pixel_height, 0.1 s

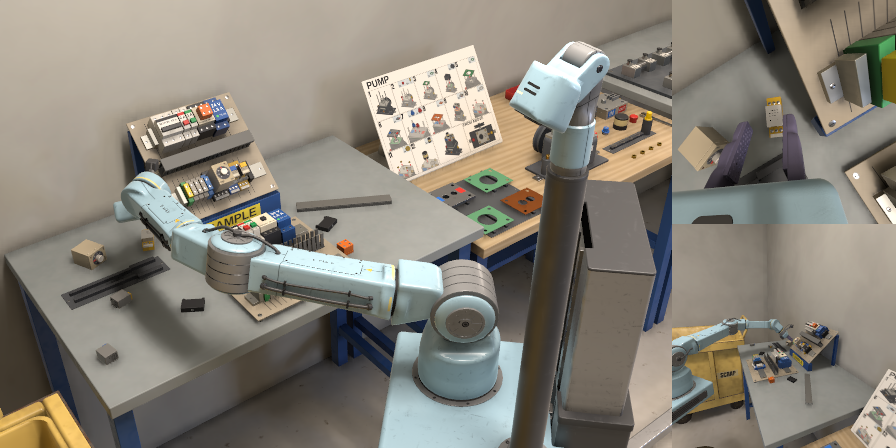R -444 986 1554, -17 66 73, 97 -3 25, 37. Base. Camera 1089, -2 55 83, 100 3 0

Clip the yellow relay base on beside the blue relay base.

R152224068501503504500 B500500500
